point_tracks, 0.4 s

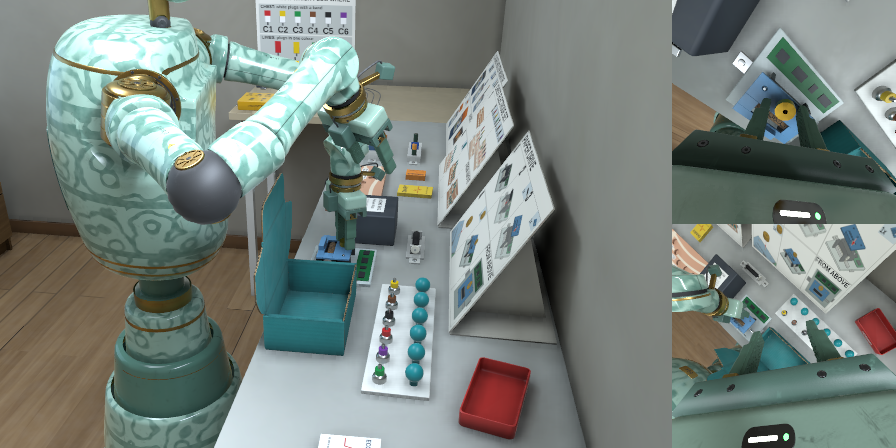R 63 -108 1155, 36 60 71, 72 30 -62, 60. L 20 33 1453, 0 90 43, 38 40 -83, 37. Base. Camera 721, 0 -90 -43
0: (348.0, 108.1, 1.069)
1: (354.7, 153.7, 1.180)
2: (390.5, 165.1, 1.130)
10: (344.9, 186.5, 1.401)
11: (349.7, 244.1, 1.429)
12: (339.2, 232.9, 1.477)
base: (0.000, 0.000, 0.000)

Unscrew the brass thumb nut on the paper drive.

0: (347.9, 108.0, 1.069)
1: (354.6, 153.6, 1.180)
2: (390.4, 165.0, 1.130)
10: (345.0, 186.8, 1.401)
11: (337.8, 243.9, 1.431)
12: (351.0, 233.5, 1.475)
